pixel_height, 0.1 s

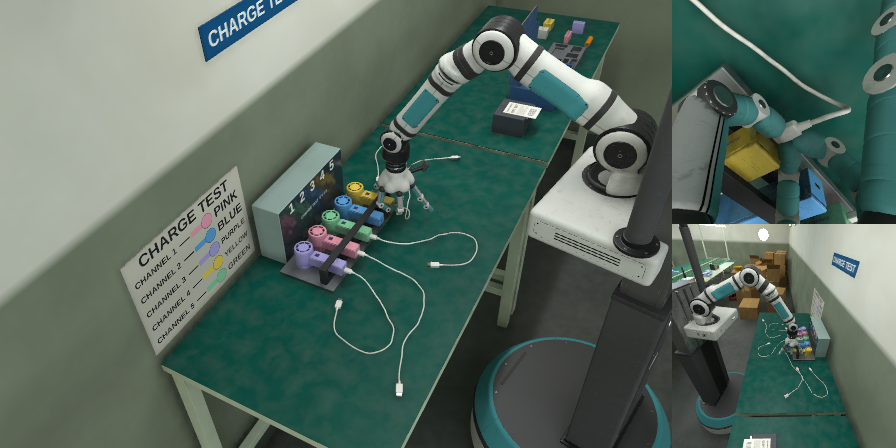R 98 1180 1428, -1 100 0, -48 0 -88, 10, tips 0 -13 132, 97 -32 142, 9 11 132, -3 11 131, -89 -29 145. Base. Camera 1218, -5 65 76, 100 7 0

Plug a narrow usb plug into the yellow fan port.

R392205042501500501490t500511491i502499498m493492493r502491494l500500500 B500500500
